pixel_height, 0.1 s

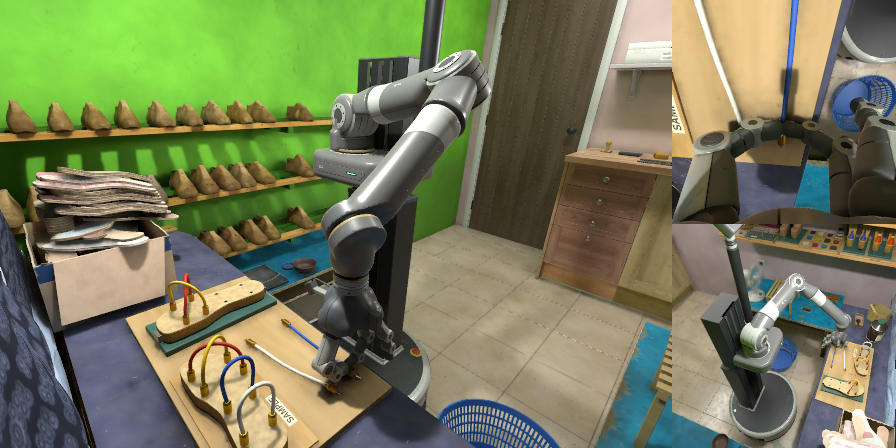R 32 481 509, 0 100 0, 69 0 72, 0, tips 0 -13 158, 30 95 176, 0 6 161, -30 95 176. Base. Camera 498, 1 36 93, 100 -3 0

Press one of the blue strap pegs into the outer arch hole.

R345367018500500500512t500488500i500516491m500515499r500517490 B500500500
